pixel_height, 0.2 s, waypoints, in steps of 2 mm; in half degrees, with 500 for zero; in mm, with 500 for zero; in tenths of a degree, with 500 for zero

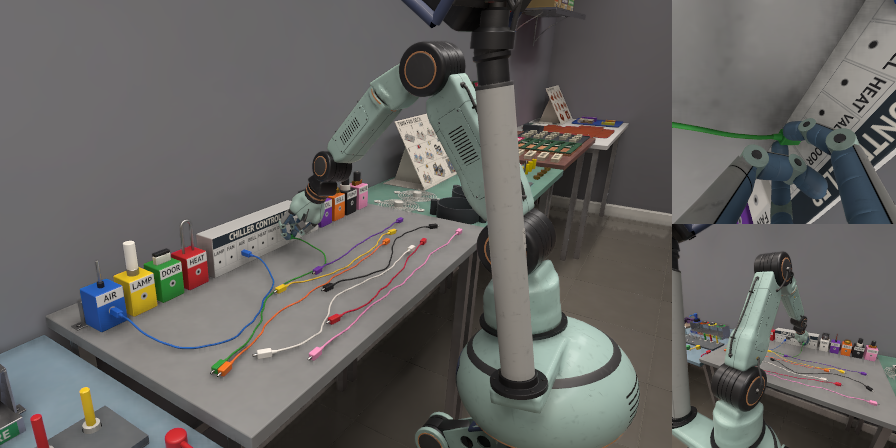R -119 491 1258, -44 84 32, -68 -54 49, 18, tips 0 28 103, 11 2 143, -12 2 144. Base. Camera 1354, 0 34 94, 100 -1 0

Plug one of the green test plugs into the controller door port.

R289234432500500500496t500500500i480499489m521499489 B500500500
